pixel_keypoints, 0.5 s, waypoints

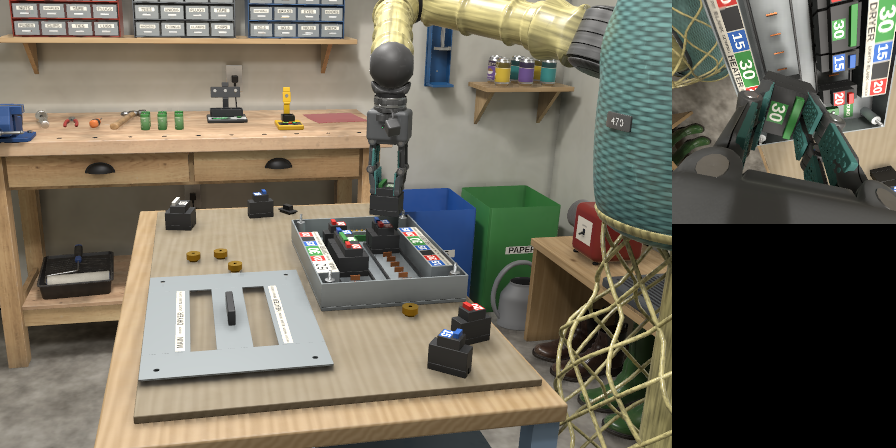R 102 -81 1432, -1 95 30, -96 -10 26, 33. Base. Camera 528, 2 -95 -31

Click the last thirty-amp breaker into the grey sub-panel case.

R556367479565457487543457472 B500500500
